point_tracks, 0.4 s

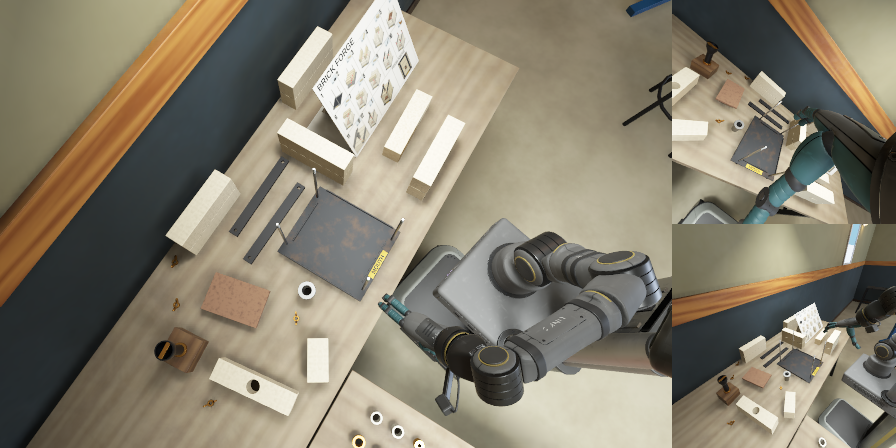R 138 198 784, 0 27 96, -72 -67 18, 81, tips 13 -31 89, 18 110 90, 3 111 91. Base. Camera 1243, 0 -27 -96
0: (422.6, 327.5, 0.668)
1: (429.9, 349.0, 0.775)
2: (389.4, 310.1, 0.793)
3: (0.013, -0.031, 0.089)
4: (0.018, 0.110, 0.090)
5: (0.003, 0.111, 0.091)
base: (0.000, 0.000, 0.000)

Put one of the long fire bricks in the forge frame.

0: (422.4, 326.6, 0.669)
1: (429.8, 348.3, 0.775)
2: (389.4, 309.4, 0.793)
3: (0.012, -0.031, 0.090)
5: (0.003, 0.111, 0.090)
base: (0.039, 0.048, 0.062)
